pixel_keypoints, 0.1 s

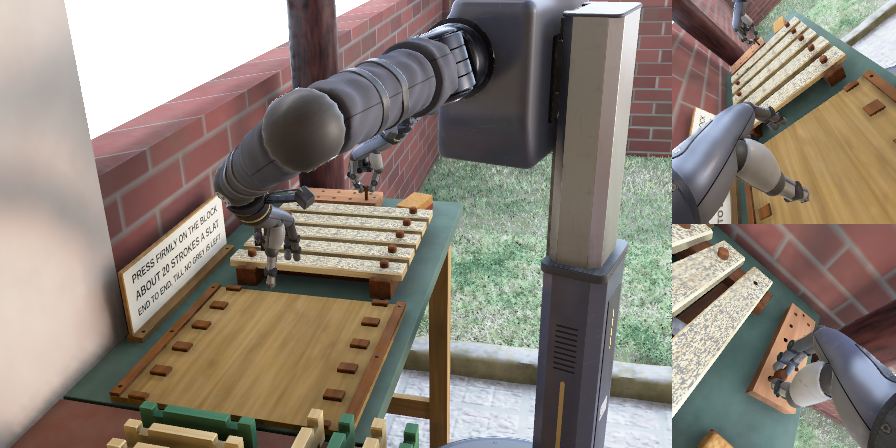R 75 -92 1824, 5 92 39, -95 -7 29, 9, tips 15 35 124, 23 58 125, 6 60 125, -10 40 63, -21 39 57. L -95 74 1294, 5 92 40, -29 39 -87, 90, tips 15 6 124, 24 -99 126, 7 -99 125, -10 -40 66, -21 -39 60. Base. Camera 691, -5 -92 -39

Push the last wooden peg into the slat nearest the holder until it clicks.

R522353490527425491520425489t503521491i498487495m500488495r500500498l501501497 L439467500435583502456543498t500500500i500500500m500500500r500500500l500500499 B500500500
